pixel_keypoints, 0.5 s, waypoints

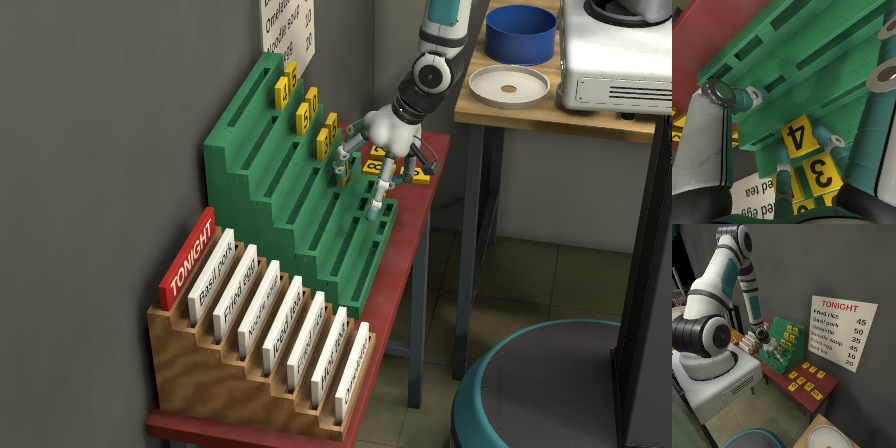R 47 -87 1944, -46 65 61, -86 -50 -12, 68, tips 0 -41 147, 112 -36 129, 25 34 147, -25 34 147, -111 -36 131. Base. Camera 1191, -1 -82 -58

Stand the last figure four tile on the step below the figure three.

R574354497566450498513403497t500484500i500500500m496514497r504515498l499500499 B500500500
